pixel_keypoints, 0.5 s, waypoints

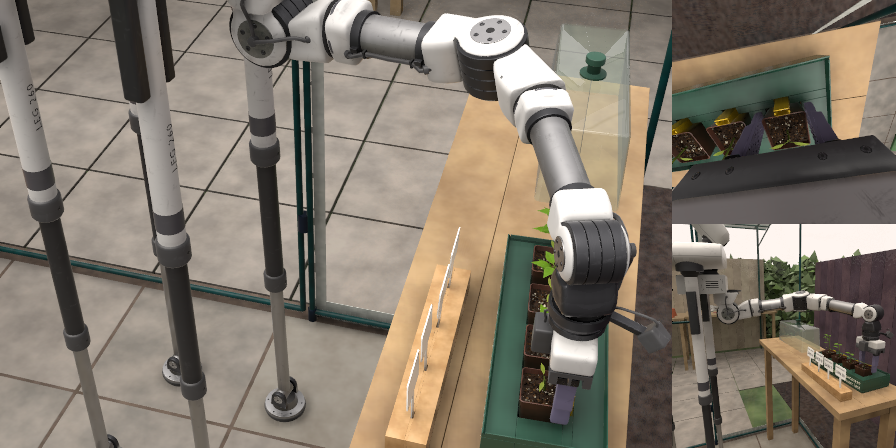R 269 201 1154, 1 77 64, -21 62 -75, 56. Base. Camera 958, 0 -78 -63

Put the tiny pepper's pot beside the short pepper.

R737647503723712507719797497 B501499500
